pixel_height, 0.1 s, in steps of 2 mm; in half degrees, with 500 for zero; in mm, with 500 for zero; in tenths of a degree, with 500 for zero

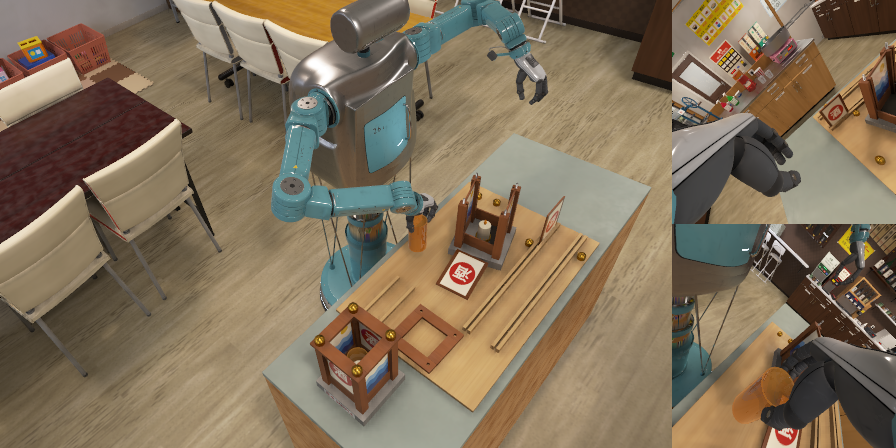R 140 1098 1022, -1 100 3, 72 -1 69, 48, tips 15 13 124, 21 77 125, 4 75 125. L 515 947 1383, 0 100 -1, -73 0 69, 20, tips 15 -29 124, 21 -64 125, 4 -64 125. Base. Camera 2101, -7 73 68, 100 10 0

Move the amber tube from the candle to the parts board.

R418231480500500500485t500507499i500495499m500499500 L527097577500500500499t500500500i500500500m500500500 B500500500
